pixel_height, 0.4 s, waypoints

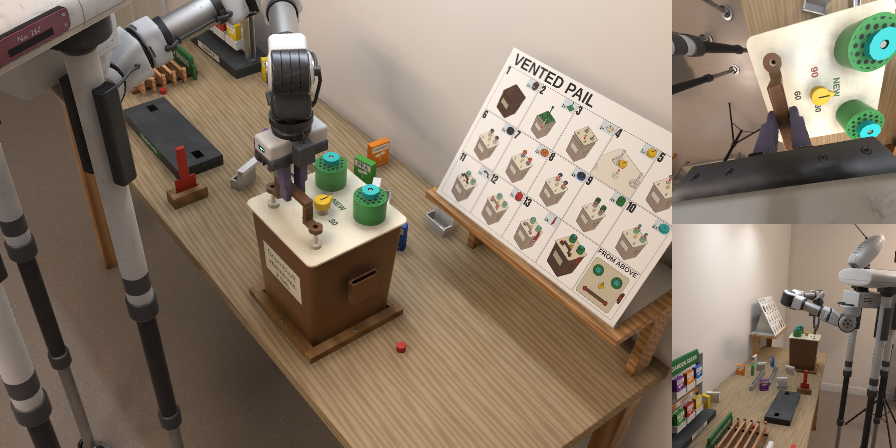R -61 801 1017, 0 100 0, 81 0 59, 17. Base. Camera 1117, 1 65 76, 100 -1 0

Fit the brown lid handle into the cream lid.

R292194305501500499483 B500500500
